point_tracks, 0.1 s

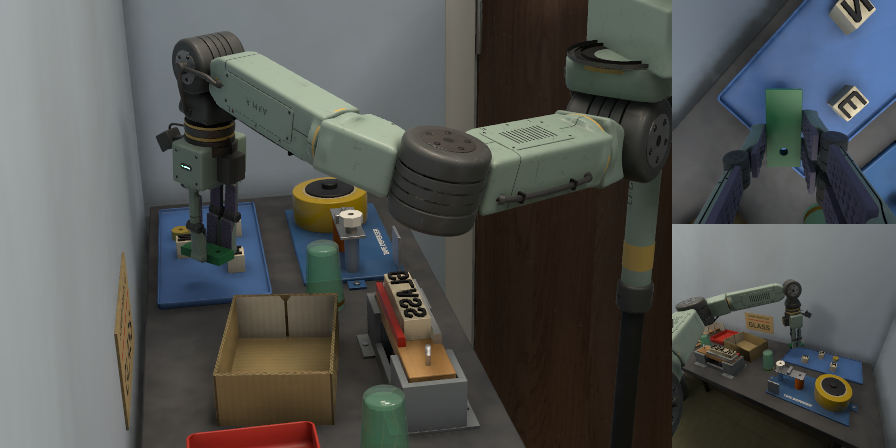R -165 24 1466, -4 90 44, 61 -32 72, 29. Base. Camera 649, -4 -92 -38
0: (208.8, 156.8, 1.413)
1: (196.2, 247.8, 1.448)
2: (222.2, 235.1, 1.484)
base: (0.000, 0.000, 0.000)

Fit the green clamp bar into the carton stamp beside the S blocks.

0: (208.3, 152.3, 1.411)
1: (198.3, 242.3, 1.449)
2: (219.5, 232.1, 1.478)
